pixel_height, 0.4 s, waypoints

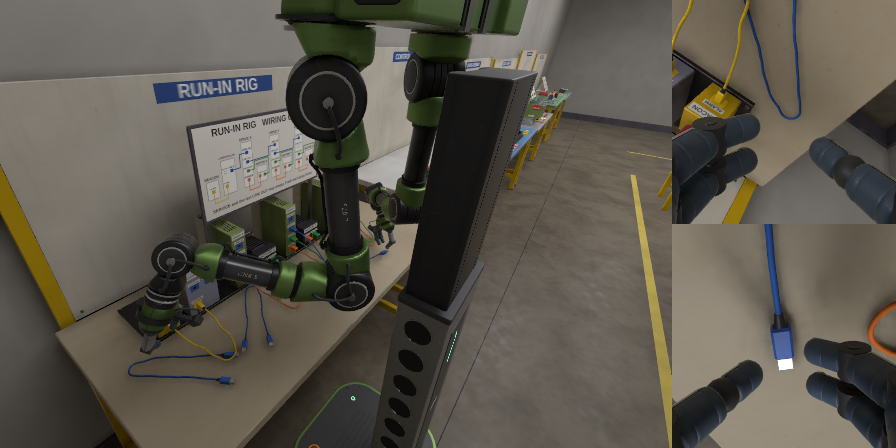R 248 784 1207, 9 99 11, -57 -4 82, 25, tips 0 -21 145, 12 20 146, -12 20 147. L -362 600 518, -28 91 31, -19 27 -95, 30, tips 0 24 145, 12 -23 146, -12 -23 147. Base. Camera 843, 2 50 87, 100 -5 0

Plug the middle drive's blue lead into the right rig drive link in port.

R382249024495497499499t500500500i500500500m500500500 L161332243500500500499t500499500i500500500m500501500 B500500500
